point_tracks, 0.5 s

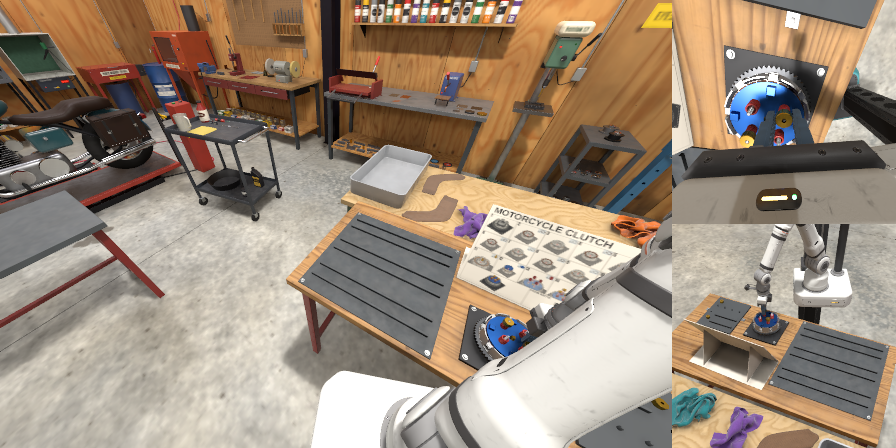R 506 320 585, 0 74 67, -29 64 -71, 24. Base. Camera 1584, 0 -74 -68
0: (559.7, 325.5, 0.504)
1: (526.2, 337.1, 0.600)
2: (531.7, 354.4, 0.569)
base: (0.000, 0.000, 0.000)

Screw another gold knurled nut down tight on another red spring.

0: (559.8, 325.5, 0.504)
1: (529.0, 342.1, 0.591)
2: (528.8, 349.0, 0.578)
